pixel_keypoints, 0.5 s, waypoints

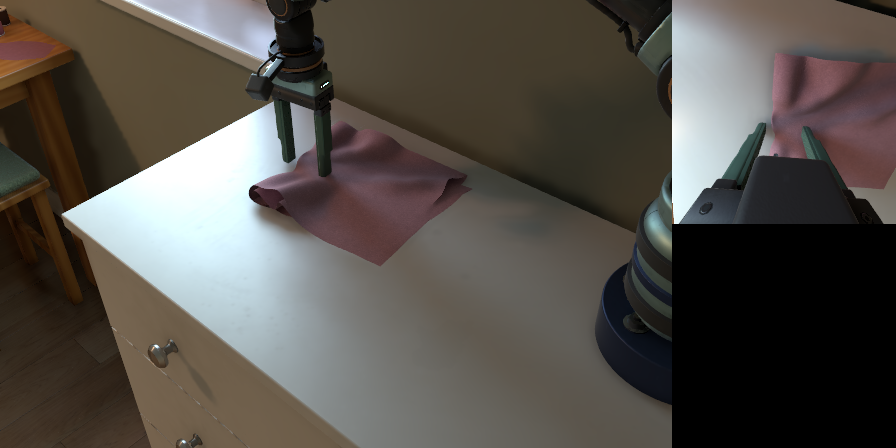R -41 -88 1075, 5 78 63, 80 35 -50, 52. Camera 1573, -5 -78 -63

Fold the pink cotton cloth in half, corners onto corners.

R463293504450396503490420504
